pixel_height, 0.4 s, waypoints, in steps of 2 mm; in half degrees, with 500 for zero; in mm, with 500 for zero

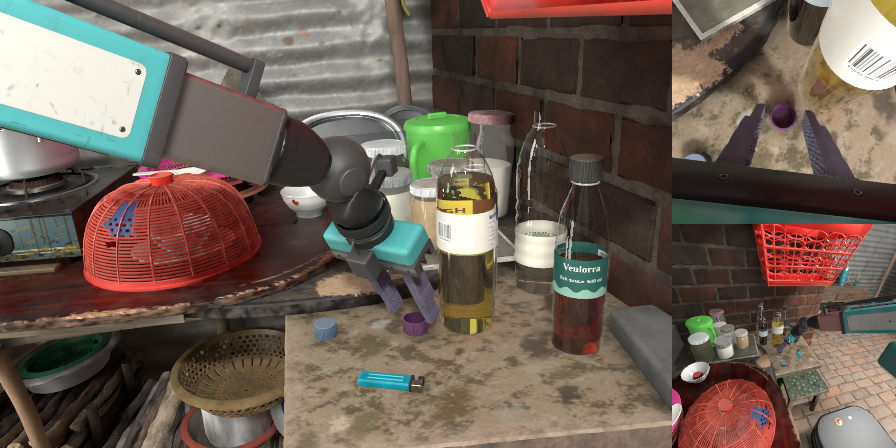R 74 387 727, 32 87 38, 77 0 -64, 50. Camera 1067, -3 33 94, 100 9 0

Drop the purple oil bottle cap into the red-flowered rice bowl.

R412317331500499500480
